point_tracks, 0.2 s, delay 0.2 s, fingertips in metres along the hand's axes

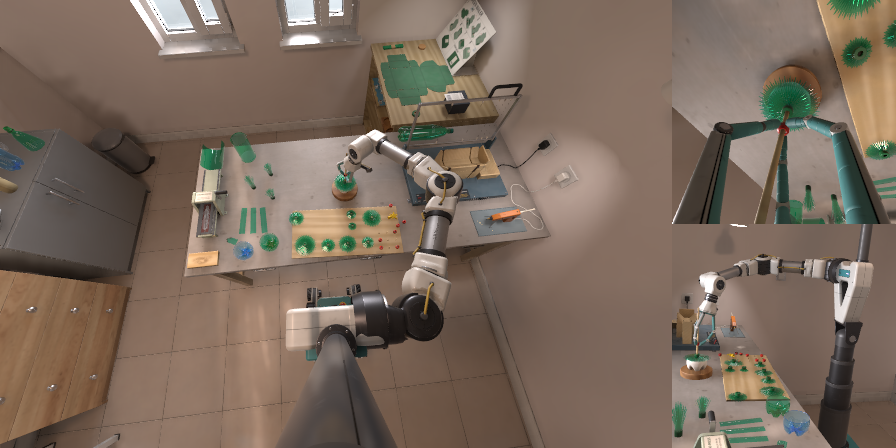R 51 -253 1174, -15 14 98, -81 55 -20, 14, tips 0 -13 199, 11 3 198, -15 6 199. Base. Camera 1154, 0 -37 -93
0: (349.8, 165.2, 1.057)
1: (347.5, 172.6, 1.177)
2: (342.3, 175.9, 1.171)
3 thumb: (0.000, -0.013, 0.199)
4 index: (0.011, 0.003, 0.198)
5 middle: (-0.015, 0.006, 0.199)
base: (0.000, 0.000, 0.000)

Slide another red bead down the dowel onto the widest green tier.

0: (349.2, 170.3, 1.092)
1: (346.0, 177.5, 1.212)
2: (342.9, 179.4, 1.208)
3 thumb: (0.000, -0.009, 0.198)
4 index: (0.007, 0.004, 0.197)
5 middle: (-0.008, 0.003, 0.197)
